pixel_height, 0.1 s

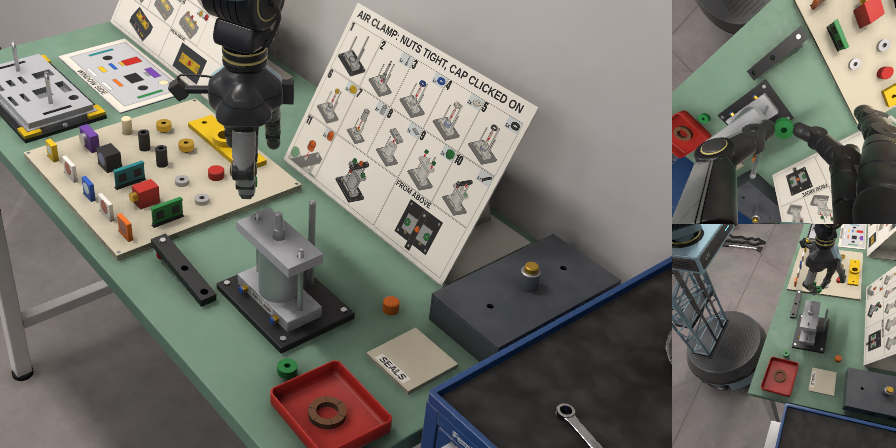R -96 807 1200, 0 100 0, 1 0 100, 22, tips 0 -24 175, 30 98 175, 0 21 177, -30 99 175. Base. Camera 981, 2 60 80, 100 -4 0

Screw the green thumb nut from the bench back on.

R254181185500475501485t500510497i500496502m500484494r500500500 B500500500
